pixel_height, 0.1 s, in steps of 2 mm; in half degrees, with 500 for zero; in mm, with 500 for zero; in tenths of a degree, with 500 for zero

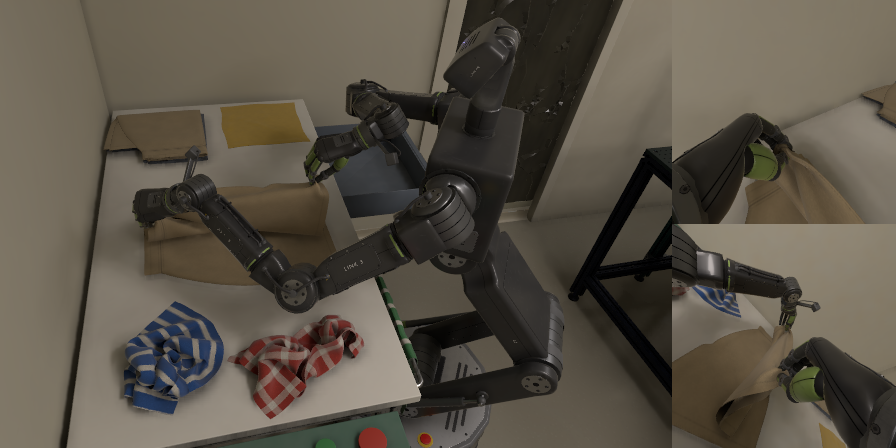R 6 751 1004, -34 94 9, -91 -30 -30, 0, tips 17 51 120, 21 63 126, 3 57 125, -12 52 122, -28 54 110. L -382 832 956, -16 84 52, 99 13 9, 0, tips 14 -49 120, 22 -61 126, 4 -60 126, -13 -54 122, -28 -55 110. Base. Camera 1759, 4 66 75, 100 -6 0

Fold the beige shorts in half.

R320189496502498496500t504530480i499471487m502487494r500501500l500500500 L156215459502498498500t508470480i497527488m501516493r500500500l500500500 B500500500
